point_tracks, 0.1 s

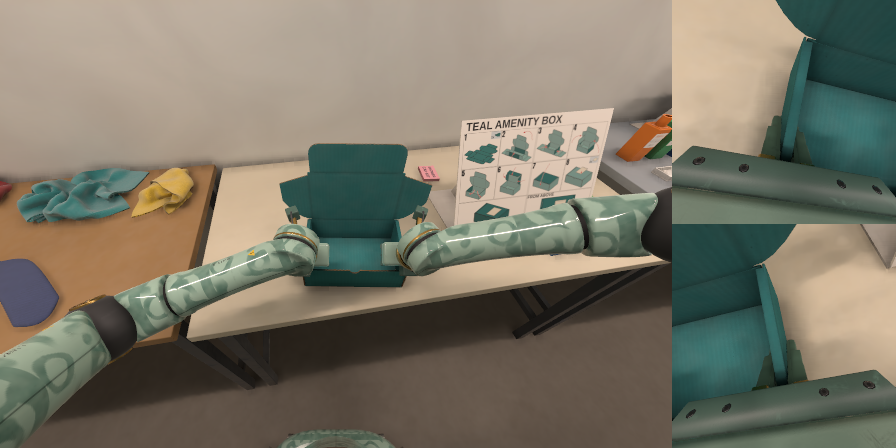R 155 84 632, 1 20 98, 100 1 -2, 10. L -70 83 631, 0 18 98, 100 1 -1, 10. Base. Head 0 49. Camera 1336, 0 -66 -75
0: (410.2, 252.6, 0.514)
1: (390.9, 256.5, 0.632)
2: (402.8, 256.6, 0.631)
10: (300.3, 253.2, 0.513)
11: (312.9, 256.4, 0.631)
12: (301.0, 256.3, 0.631)
base: (0.000, 0.000, 0.000)
head: (0.000, 0.850)

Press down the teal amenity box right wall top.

0: (408.7, 256.0, 0.524)
1: (390.3, 259.1, 0.642)
2: (401.6, 259.3, 0.641)
10: (301.1, 257.2, 0.524)
11: (313.1, 259.6, 0.642)
12: (302.0, 259.5, 0.642)
